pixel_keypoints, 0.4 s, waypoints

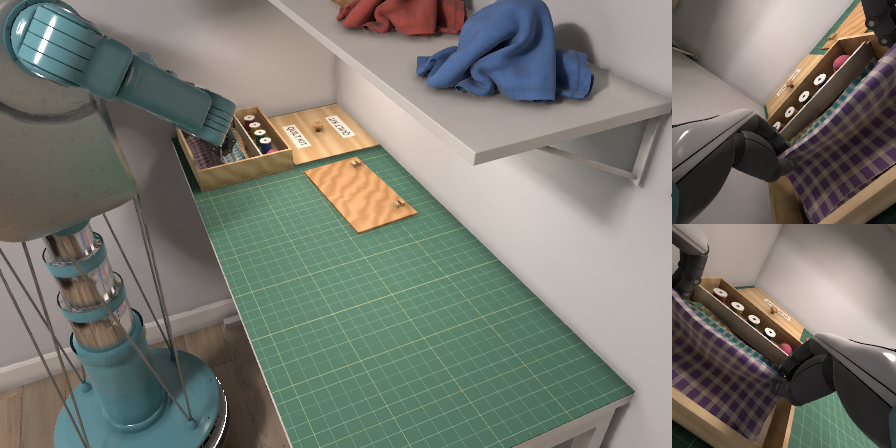R -301 -190 1464, 9 71 69, 91 -35 24, 0, tips 15 42 123, 21 55 125, 4 55 124. L -377 -296 1618, 10 71 69, -90 36 -23, 0, tips 16 -40 123, 20 -55 125, 4 -55 125. Base. Camera 1587, -4 -80 -59

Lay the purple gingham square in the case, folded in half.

R376335505385394506393391505t501509497i499492497m500498499 L359294504369349505373347503t501487495i500510496m500503499 B500500500
